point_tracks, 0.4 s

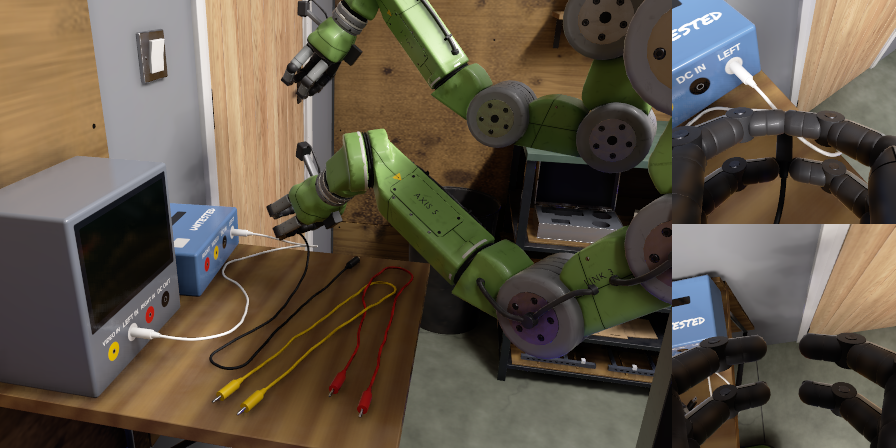R -71 -249 1112, -58 65 48, 34 -35 87, 19, tips 18 -18 130, 18 18 131, -18 18 131, -18 -18 131. L -78 -3 1017, -48 34 81, 79 -24 57, 0, tips 18 5 131, 18 -5 131, -18 -11 130, -18 12 131. Base. Camera 1324, 1 -92 -38
0: (334.1, 37.6, 1.053)
1: (292.6, 91.0, 1.094)
2: (300.9, 87.8, 1.129)
3: (0.018, -0.018, 0.130)
4: (0.018, 0.018, 0.131)
5: (-0.018, 0.018, 0.131)
6: (-0.018, -0.018, 0.131)
10: (321.8, 195.3, 0.920)
11: (294.1, 220.1, 1.023)
12: (284.3, 222.9, 1.012)
13: (0.018, 0.005, 0.131)
14: (0.018, -0.005, 0.131)
15: (-0.018, -0.011, 0.130)
16: (-0.018, 0.012, 0.131)
base: (0.000, 0.000, 0.000)

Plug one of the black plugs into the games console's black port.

0: (334.0, 37.6, 1.054)
1: (292.6, 91.1, 1.095)
2: (300.8, 87.8, 1.129)
4: (0.018, 0.017, 0.130)
5: (-0.018, 0.018, 0.130)
6: (-0.018, -0.019, 0.131)
10: (321.0, 196.1, 0.949)
11: (275.7, 225.8, 1.026)
12: (269.3, 229.8, 1.009)
13: (0.018, -0.011, 0.118)
14: (0.018, 0.019, 0.112)
15: (-0.018, 0.011, 0.114)
16: (-0.018, -0.011, 0.114)
